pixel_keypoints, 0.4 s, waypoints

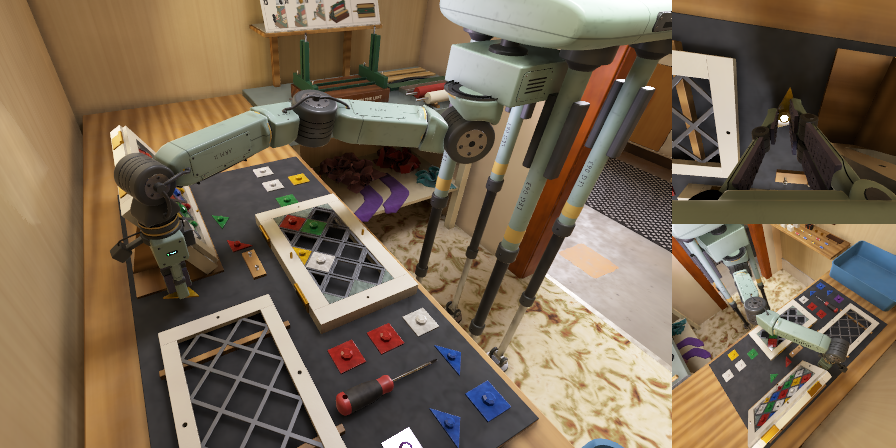R -308 123 742, -3 79 61, -57 -52 64, 13. Base. Camera 622, 3 -79 -61

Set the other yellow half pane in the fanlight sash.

R377485533391558538384553520 B500500500
